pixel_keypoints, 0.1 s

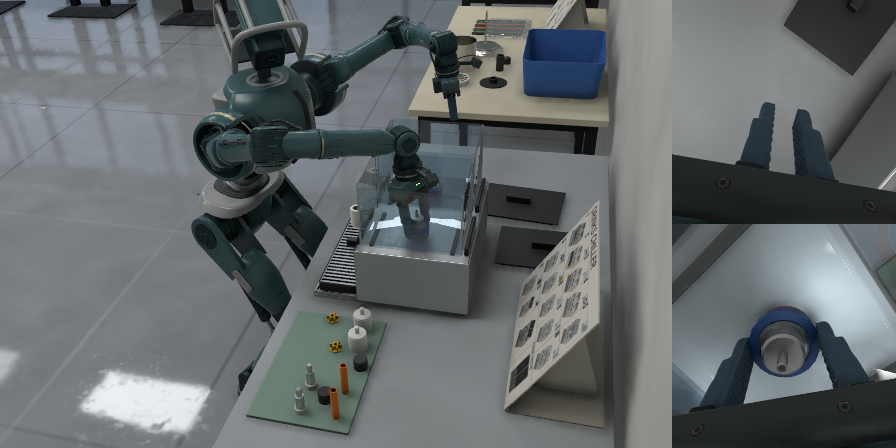R 191 -2 1743, 19 88 43, -68 44 -59, 56. L 335 -314 2106, 20 84 51, -3 52 -85, 18. Base. Camera 1158, -7 -83 -55

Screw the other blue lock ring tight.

R576426503593492492566502508 L610276500 B500500500
